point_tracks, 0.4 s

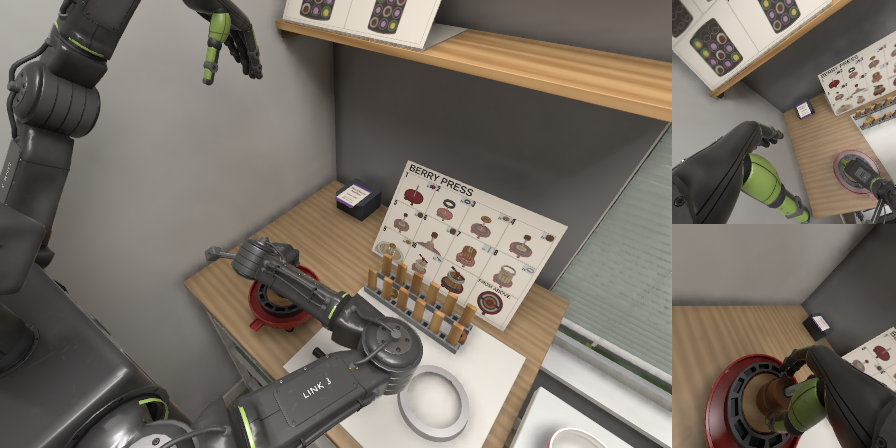R -143 131 836, 3 71 70, 20 -69 69, 61, tips 15 9 124, 24 84 125, 6 85 125, -10 41 63, -22 40 57. L -183 -268 595, -8 85 53, -50 42 -76, 96, tips 15 12 123, 21 -106 124, 4 -106 125, -13 -107 122, -28 -104 102. Base. Camera 1651, -2 -72 -69
0: (270.4, 243.1, 0.752)
1: (273.1, 288.2, 0.808)
2: (283.4, 262.4, 0.864)
3: (0.015, 0.009, 0.124)
4: (0.024, 0.084, 0.125)
5: (0.006, 0.085, 0.125)
6: (-0.010, 0.041, 0.063)
7: (-0.022, 0.040, 0.057)
10: (227.2, -7.4, 0.532)
11: (207.7, 76.6, 0.551)
12: (255.2, 71.2, 0.639)
13: (0.015, 0.012, 0.123)
14: (0.021, -0.106, 0.124)
15: (0.004, -0.106, 0.125)
16: (-0.013, -0.107, 0.122)
17: (-0.028, -0.104, 0.102)
base: (0.000, 0.000, 0.000)

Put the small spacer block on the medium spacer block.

0: (266.9, 227.4, 0.717)
1: (270.0, 275.7, 0.773)
2: (281.0, 249.6, 0.829)
4: (0.024, 0.085, 0.125)
6: (-0.010, 0.041, 0.066)
7: (-0.021, 0.040, 0.059)
10: (227.2, -7.3, 0.532)
11: (207.8, 76.6, 0.551)
12: (255.3, 71.2, 0.639)
